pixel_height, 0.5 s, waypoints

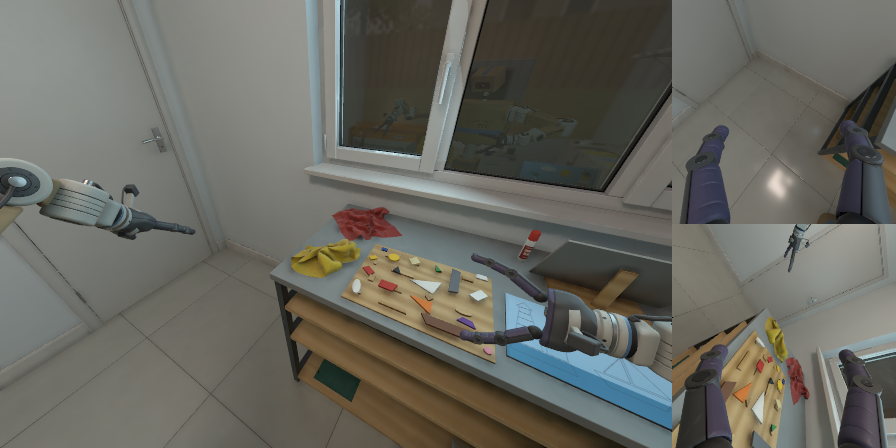R 257 335 282, -81 20 55, 12 -87 49, 126, tips 0 -74 146, 0 74 147. L -483 348 512, -12 73 67, 98 0 17, 126, tips 0 75 146, 0 -74 147. Base. Head 14 31. Camera 545, 0 52 85, 100 0 0

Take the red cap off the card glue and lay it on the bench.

R473296210t500500500i500500500 L160233197 B513492457
